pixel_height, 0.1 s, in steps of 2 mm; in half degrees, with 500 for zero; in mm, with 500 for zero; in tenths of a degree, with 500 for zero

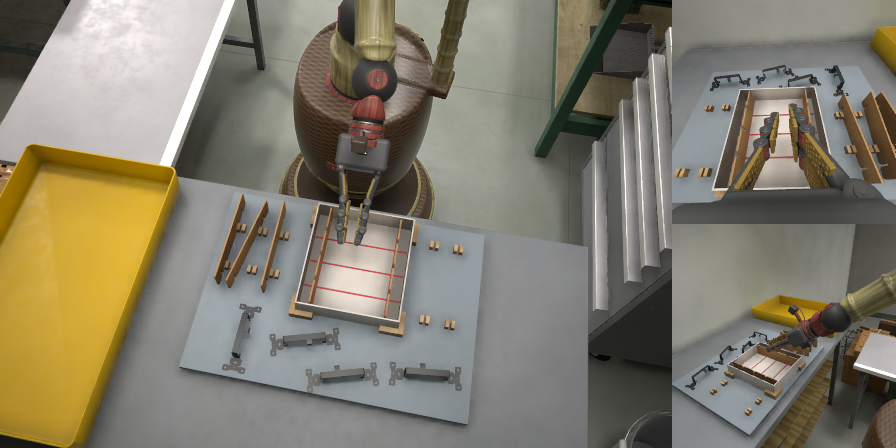R 31 988 502, -14 59 -79, -98 0 18, 16. Base. Camera 1935, 0 88 47, 100 0 0

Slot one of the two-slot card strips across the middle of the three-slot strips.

R323230472501501500500 B500500500
